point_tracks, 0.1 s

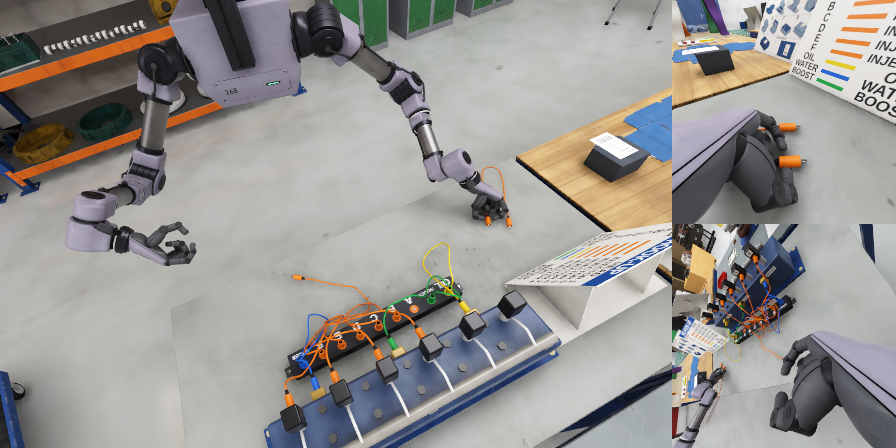R -364 34 821, 81 -42 41, 40 90 14, 12, tips 16 27 108, 23 65 109, 5 43 74, -11 40 66, -27 38 59. L 494 -11 1051, 9 93 36, -100 10 -1, 12, tips 16 -27 108, 23 -66 109, 5 -44 74, -11 -40 66, -27 -38 59. Base. Camera 893, -13 -60 -79
0: (142.0, 258.6, 0.772)
1: (188.8, 230.7, 0.818)
2: (194.6, 242.0, 0.823)
3: (0.016, 0.027, 0.108)
4: (0.023, 0.065, 0.109)
5: (0.005, 0.043, 0.074)
6: (-0.011, 0.040, 0.066)
7: (-0.027, 0.038, 0.059)
10: (490.0, 183.6, 1.008)
11: (481.9, 220.0, 1.051)
12: (491.8, 219.0, 1.051)
13: (0.016, -0.027, 0.108)
14: (0.023, -0.066, 0.109)
15: (0.005, -0.044, 0.074)
16: (-0.011, -0.040, 0.066)
17: (-0.027, -0.038, 0.059)
base: (0.000, 0.000, 0.000)

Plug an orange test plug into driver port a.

0: (141.9, 258.8, 0.771)
1: (188.6, 230.7, 0.818)
2: (194.6, 242.1, 0.823)
3: (0.015, 0.027, 0.108)
6: (-0.011, 0.040, 0.067)
7: (-0.027, 0.038, 0.060)
10: (489.5, 184.7, 1.012)
11: (481.6, 220.9, 1.055)
12: (491.4, 219.9, 1.055)
